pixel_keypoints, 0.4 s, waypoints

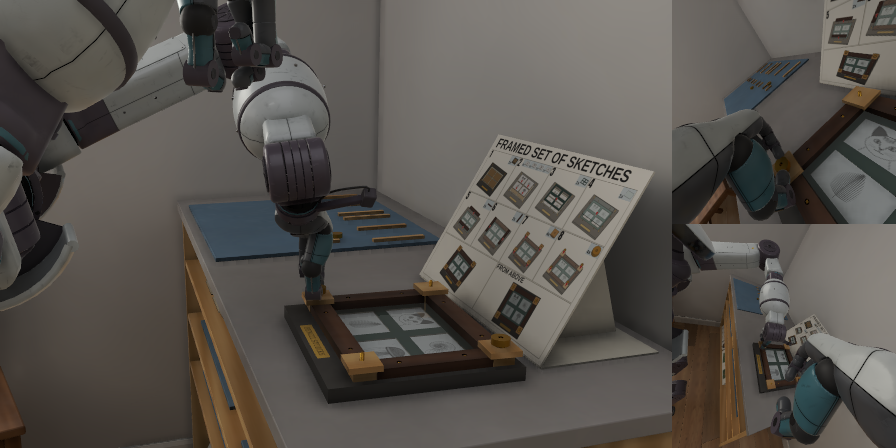R -96 -121 672, -1 97 24, 38 -22 90, 16, tips 24 32 133, 26 84 135, 8 55 93. L -33 111 1152, -1 97 26, 0 26 -97, 9, tips 24 -37 132, 26 -77 135, 8 -54 88. Base. Camera 427, 0 -97 -24

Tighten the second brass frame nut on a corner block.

R393117500388303504406300497t500500500i500500500m500500500 L479495503476607507483601497t501494498i501508497m500500494 B500500500
